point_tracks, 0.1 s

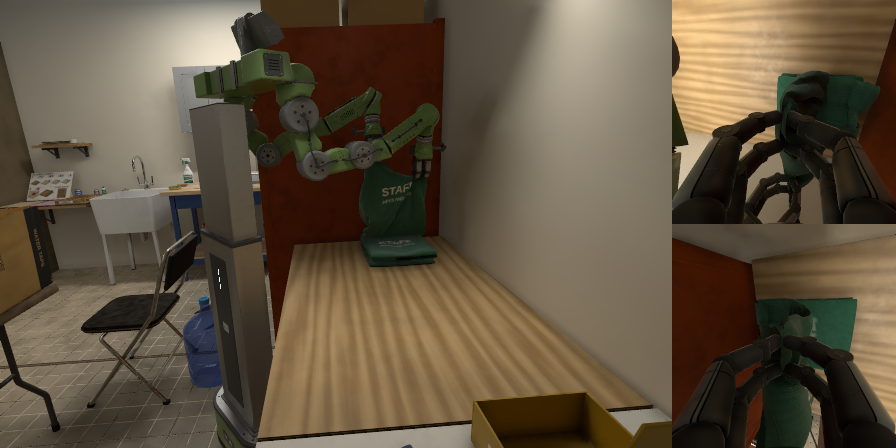R 347 -199 1448, 2 81 58, 5 58 -81, 0, tips 19 -9 145, 18 6 143, -18 7 144, -18 -9 145. L 158 -258 1425, 6 100 1, -4 0 100, 1, tips 18 8 144, 18 -9 145, -18 -7 144, -18 7 144. Base. Camera 533, -5 -97 -25
0: (422.1, 148.0, 1.378)
1: (418.0, 174.0, 1.456)
2: (419.2, 176.2, 1.440)
3: (0.019, -0.009, 0.145)
4: (0.018, 0.006, 0.143)
5: (-0.018, 0.007, 0.144)
6: (-0.018, -0.009, 0.145)
10: (371.9, 130.5, 1.425)
11: (373.3, 160.3, 1.436)
12: (374.1, 159.4, 1.415)
13: (0.018, 0.008, 0.144)
14: (0.018, -0.009, 0.145)
15: (-0.018, -0.007, 0.144)
16: (-0.018, 0.007, 0.144)
base: (0.000, 0.000, 0.000)

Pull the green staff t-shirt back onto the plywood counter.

0: (422.2, 147.9, 1.376)
1: (418.1, 173.8, 1.454)
2: (419.3, 176.1, 1.438)
3: (0.019, 0.012, 0.133)
4: (0.018, -0.020, 0.127)
5: (-0.018, -0.021, 0.127)
6: (-0.018, 0.021, 0.127)
10: (372.1, 130.5, 1.423)
11: (373.5, 160.3, 1.433)
12: (374.2, 159.4, 1.413)
13: (0.018, -0.011, 0.133)
14: (0.018, 0.020, 0.127)
15: (-0.018, 0.020, 0.128)
16: (-0.018, -0.020, 0.127)
